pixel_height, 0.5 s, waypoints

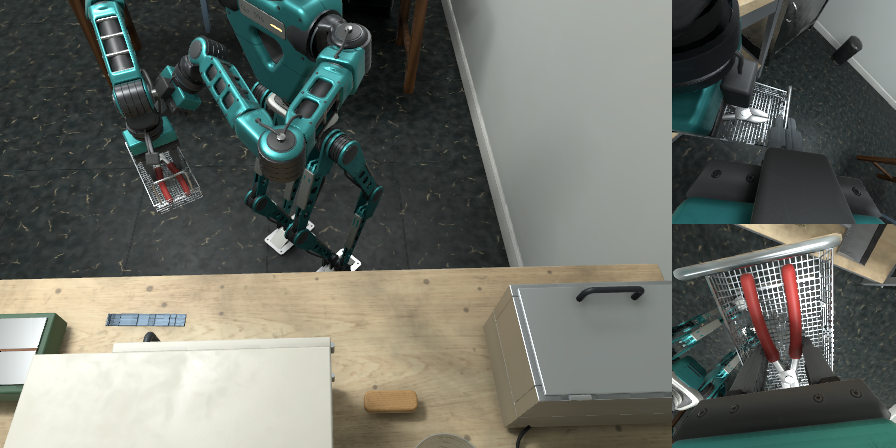R -385 838 718, -2 100 3, -86 0 -50, 48. L -410 782 809, -70 69 -21, -49 -24 84, 4. Camera 923, 0 83 56, 100 0 0

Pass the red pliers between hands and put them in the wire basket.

R164167086498500499515 L154120142499500500496
